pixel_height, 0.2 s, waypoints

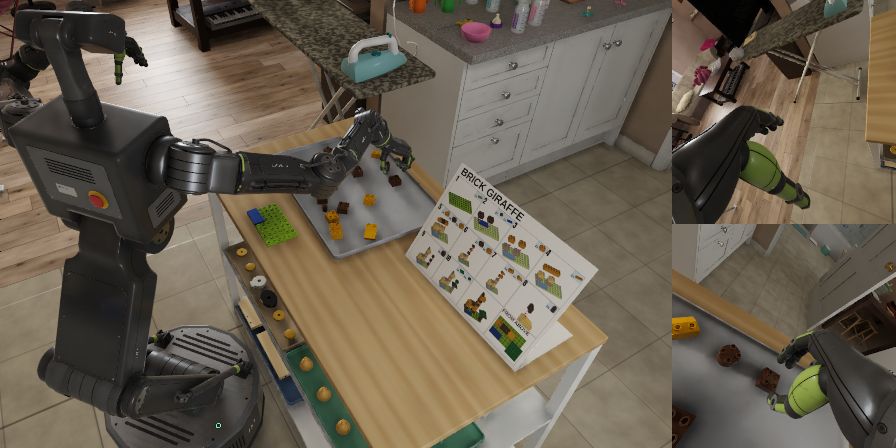R 182 1006 1317, 0 100 -1, 94 0 34, 43, tips 15 17 124, 24 75 125, 6 76 125, -10 40 66, -21 39 60. L -599 735 1428, 0 100 0, -37 0 -93, 96, tips 15 12 123, 21 -106 124, 4 -106 125, -13 -107 122, -28 -104 102. Base. Camera 1070, 0 69 73, 100 0 0

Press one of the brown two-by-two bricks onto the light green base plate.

R395169061500500499499t500500499i500500500m500500500r500500500l500500499 L130071335500500500500 B500500500
